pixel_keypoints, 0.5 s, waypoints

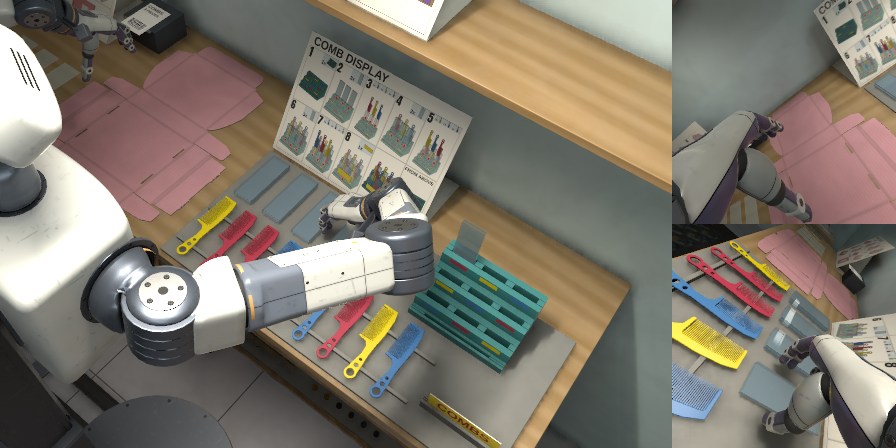R 13 28 1488, -5 59 81, -79 -52 33, 69, tips 15 5 124, 24 88 125, 7 89 126, -10 41 66, -21 39 59. L -468 -335 1422, -4 58 81, -61 63 -48, 96, tips 15 12 123, 21 -106 124, 4 -106 125, -13 -107 122, -28 -104 102. Camera 1272, 4 -58 -81

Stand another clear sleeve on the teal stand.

R508475509518539509491511507t500505500i500494500m500494500r500500499l501500500 L260184500
